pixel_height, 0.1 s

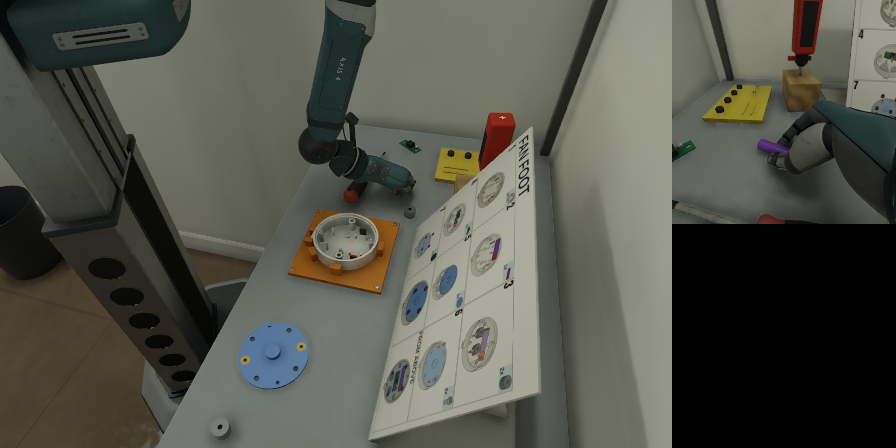R 115 618 724, 36 78 51, 82 -1 -57, 5, tips 17 32 125, 15 61 125, 6 44 68. Base. Camera 632, -4 71 70, 100 5 0

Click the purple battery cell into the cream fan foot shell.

R401182015480482512495t498505499i501495499m500500500 B500500500
